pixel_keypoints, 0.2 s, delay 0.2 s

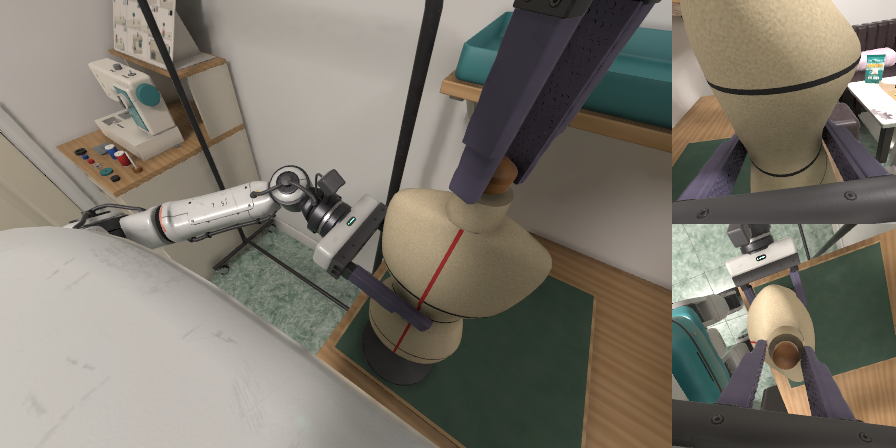R 127 -41 214, 0 66 75, 89 -34 30, 43. L 136 98 369, 79 59 -18, -58 61 -54, 82. Base. Camera 587, 0 -66 -75

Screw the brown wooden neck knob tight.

R771128499665463444647390548 L527526500583642508607569492
